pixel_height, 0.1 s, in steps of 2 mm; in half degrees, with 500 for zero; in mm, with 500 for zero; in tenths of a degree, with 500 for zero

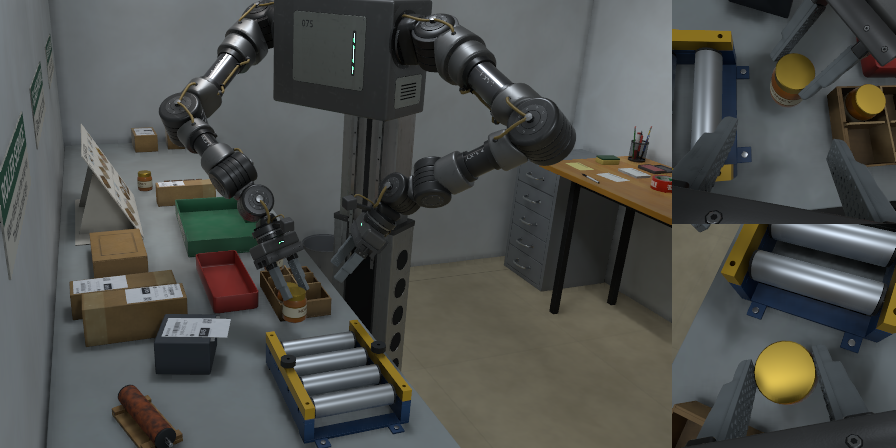R -63 650 1311, 45 82 -35, -61 0 -79, 46. L 31 595 1316, -59 81 -6, -9 0 100, 74. Base. Camera 1570, 1 35 94, 100 -4 0

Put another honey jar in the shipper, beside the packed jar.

R293268483500498500491 L338267488
